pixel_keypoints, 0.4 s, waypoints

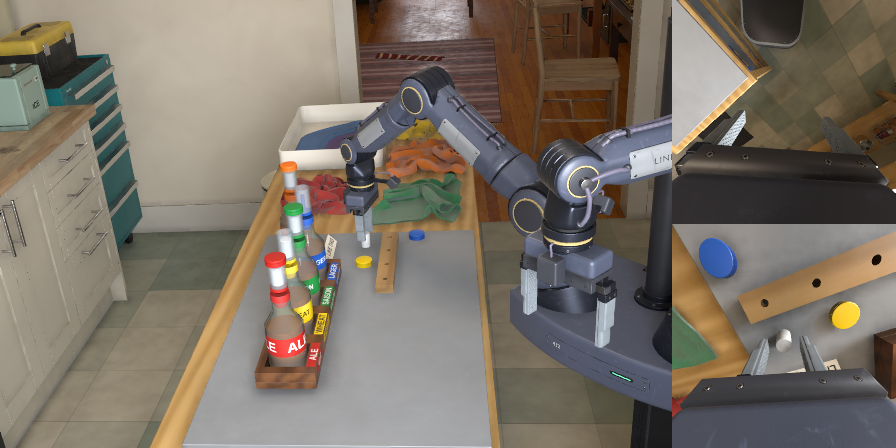R 73 19 2069, 8 90 43, -36 43 -83, 44. L 317 133 1142, 9 90 43, 63 29 -72, 110. Base. Camera 1829, -9 -90 -43

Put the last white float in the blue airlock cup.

R524444500530504495525515505 L730527500766668500689617500 B500500500
